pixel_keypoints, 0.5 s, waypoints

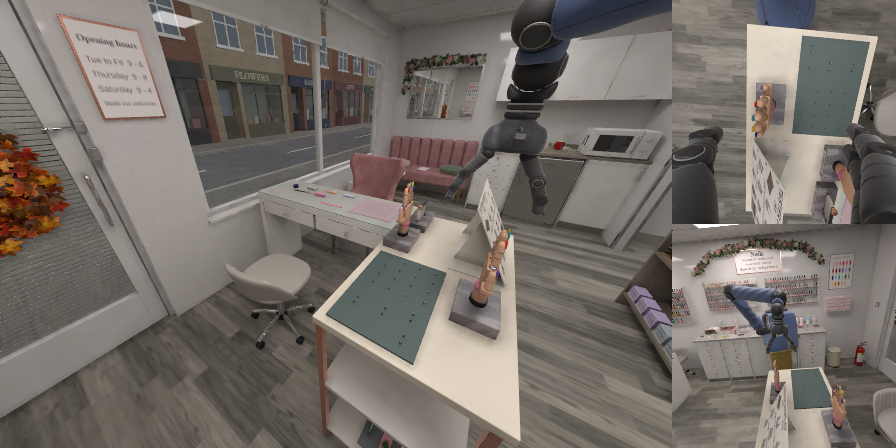R 382 -63 549, 0 88 48, -84 -26 48, 152, tips 0 -92 177, 15 91 178, -15 91 178. Camera 1412, 0 -88 -47

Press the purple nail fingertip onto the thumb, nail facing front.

R698390453725481451635458460t500499500i500500500m500499500
